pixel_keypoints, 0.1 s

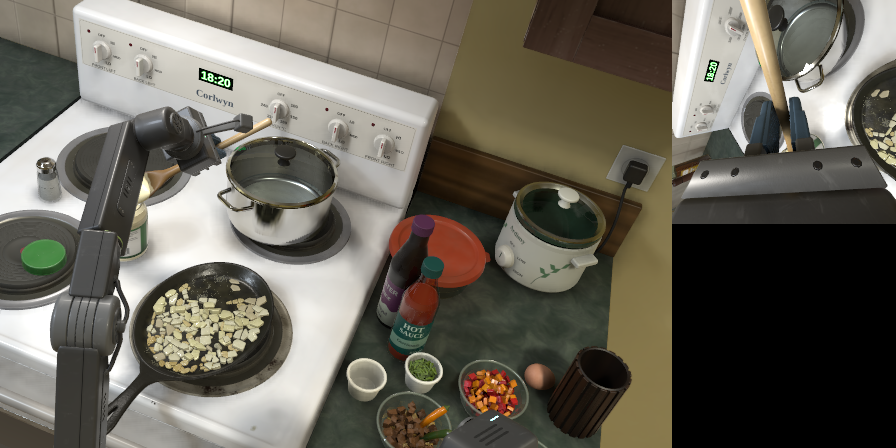R -217 -128 1263, 25 8 96, 38 91 -18, 16. Camera 1060, 16 -73 -66

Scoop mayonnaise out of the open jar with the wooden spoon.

R355404479384407480389423482
